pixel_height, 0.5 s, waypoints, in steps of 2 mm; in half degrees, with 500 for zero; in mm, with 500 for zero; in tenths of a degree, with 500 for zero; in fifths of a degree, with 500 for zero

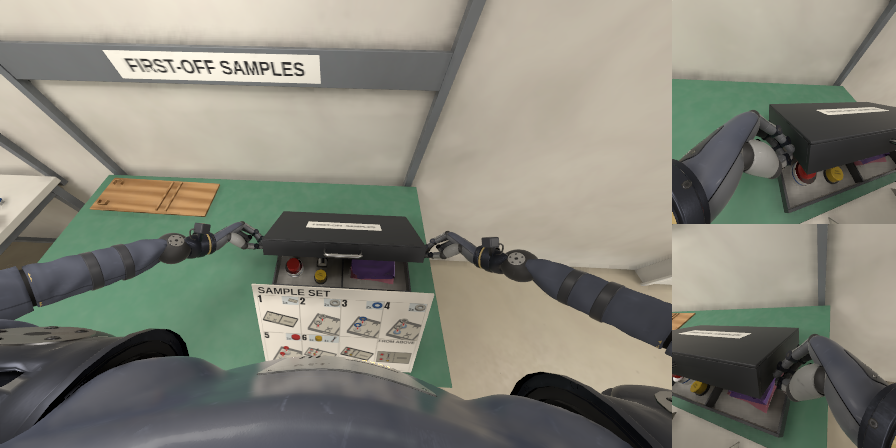R 268 621 298, -74 67 -5, 6 14 99, 0, tips 14 40 124, 23 49 124, 6 49 125, -10 41 60, -22 41 55. L -227 619 324, 73 67 -12, -4 -14 -99, 0, tips 15 -42 123, 23 -51 124, 6 -49 125, -10 -41 61, -22 -41 55. Base. Head 6 57. Camera 1638, 0 84 54, 100 0 0

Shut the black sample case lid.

R421264491500499501500t501503500i501500501m500499499r500500500l500500500 L263256493500501499500t500498500i500499500m500500500r500500500l501500499 B500500500 E501500
